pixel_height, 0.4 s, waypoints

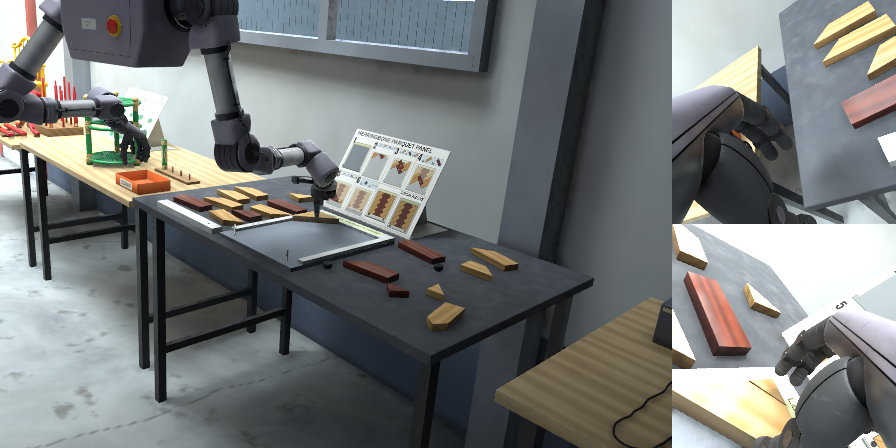R -17 556 1896, 1 96 27, 3 -27 96, 56, tips 15 11 124, 24 82 125, 5 82 125, -11 40 64, -27 38 58. L -623 468 1998, 0 100 0, -53 0 -85, 60, tips 15 -9 124, 24 -84 125, 5 -84 125, -14 -85 122, -36 -85 110. Base. Camera 613, 2 30 95, 100 -7 0

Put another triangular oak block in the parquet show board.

R321204085490474500493t500503500i500497500m500497500r500500503l500500502 L134159144t500499500i500500500m500500500r500500500l500500499
